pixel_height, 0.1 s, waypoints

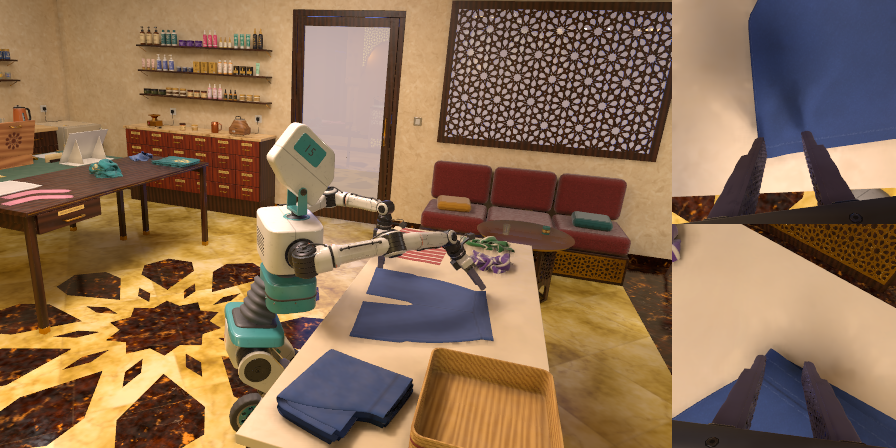R 625 799 1815, 63 77 10, 17 0 -99, 42. L 243 813 2028, 0 100 -1, -22 -1 -98, 42. Base. Camera 857, 1 30 95, 100 -5 0

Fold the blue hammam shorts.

R479284052501500498500 L380262043501500500500 B500500500
